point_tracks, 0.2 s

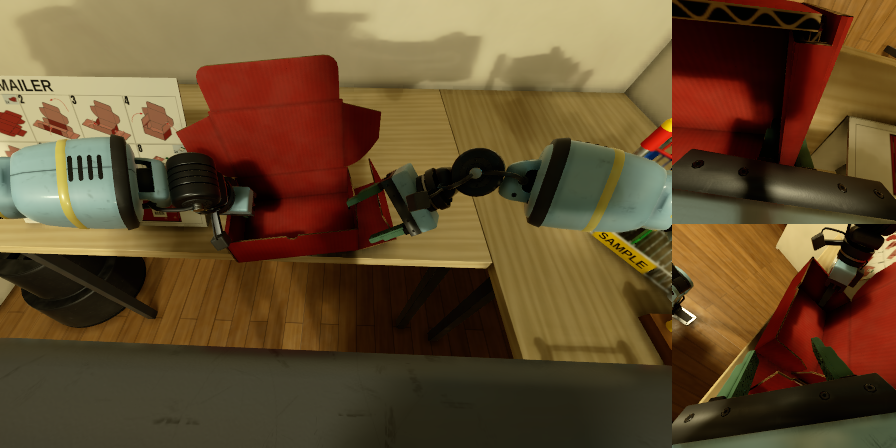R 56 -9 536, -76 33 56, -52 -82 -22, 74. L -215 -27 634, 1 18 98, -100 -3 2, 12. Base. Head 2 56. Camera 1334, 0 -57 -82
0: (422.8, 193.8, 0.469)
1: (376.2, 238.3, 0.546)
2: (351.6, 197.6, 0.525)
10: (217.5, 196.9, 0.516)
11: (232.9, 211.0, 0.634)
12: (247.0, 211.4, 0.634)
base: (0.000, 0.000, 0.000)
head: (0.039, 0.971)

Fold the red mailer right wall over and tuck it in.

0: (409.1, 191.2, 0.476)
1: (365.6, 235.3, 0.554)
2: (340.6, 195.4, 0.533)
10: (218.6, 201.4, 0.522)
11: (234.9, 213.9, 0.641)
12: (247.3, 214.3, 0.640)
